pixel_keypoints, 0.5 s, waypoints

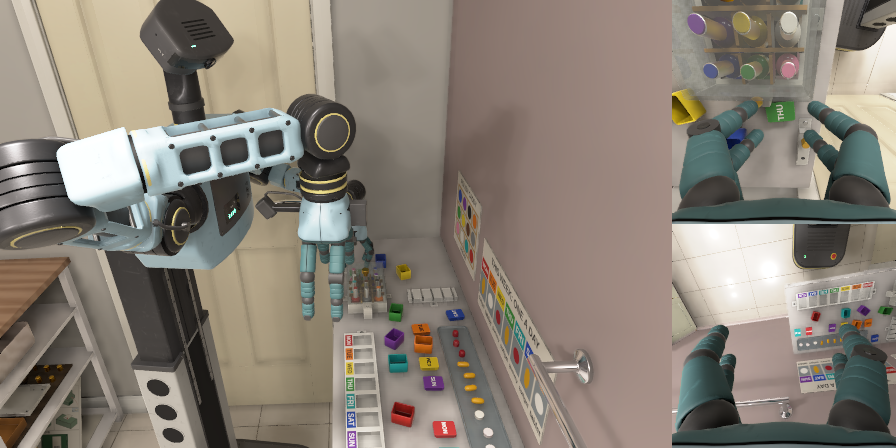R -8 79 658, 5 88 47, 15 -47 87, 112, tips 19 -66 131, 19 66 131, -19 66 131, -19 -66 131. L 56 111 1431, 6 88 46, -100 5 4, 51, tips 19 32 131, 19 -35 132, -19 -32 131, -19 31 131. Base. Camera 831, -5 -88 -46

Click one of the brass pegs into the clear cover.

R488467500i500500500m500500500 L513502501505554501525553501t500500500i500510499m500500500r500500500 B500500500
